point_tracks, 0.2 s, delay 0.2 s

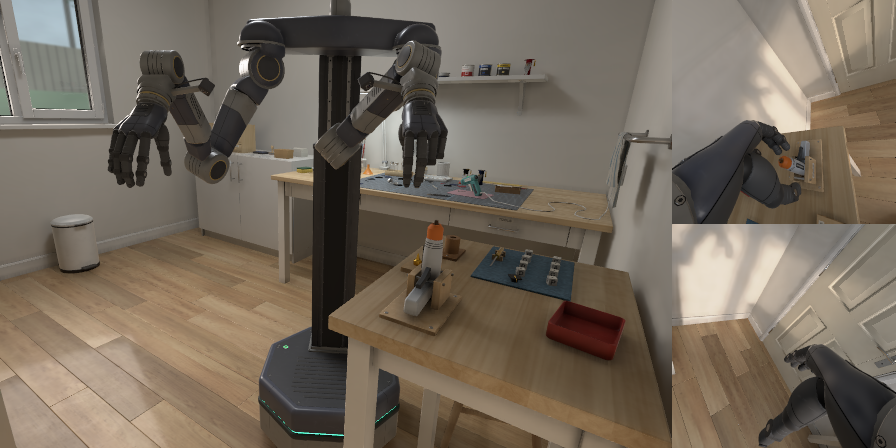R -357 -96 724, -3 96 29, -4 28 -96, 96, tips 15 -12 123, 21 106 124, 4 106 125, -13 107 122, -28 104 102. L 136 -88 686, -3 96 29, 4 -29 96, 50, tips 15 -14 124, 24 -78 125, 6 -80 125, -10 -40 67, -22 -39 60. Base. Camera 335, 3 -96 -28
0: (144.9, 109.5, 0.690)
1: (166.5, 169.4, 0.779)
2: (135.6, 178.8, 0.668)
3: (0.015, -0.012, 0.123)
4: (0.021, 0.106, 0.124)
5: (0.004, 0.106, 0.125)
6: (-0.013, 0.107, 0.122)
7: (-0.028, 0.104, 0.102)
10: (414.4, 107.6, 0.651)
11: (406.0, 172.5, 0.719)
12: (411.5, 178.8, 0.653)
13: (0.015, -0.014, 0.124)
14: (0.024, -0.078, 0.125)
15: (0.006, -0.080, 0.125)
16: (-0.010, -0.040, 0.067)
17: (-0.022, -0.039, 0.060)
base: (0.000, 0.000, 0.000)

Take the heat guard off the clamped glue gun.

0: (144.9, 109.5, 0.690)
1: (166.5, 169.4, 0.780)
2: (135.7, 178.8, 0.668)
10: (445.0, 123.7, 0.611)
11: (434.3, 192.0, 0.669)
12: (440.6, 198.1, 0.622)
13: (0.016, -0.029, 0.122)
14: (0.023, -0.069, 0.124)
15: (0.006, -0.070, 0.123)
16: (-0.010, -0.040, 0.064)
17: (-0.021, -0.040, 0.058)
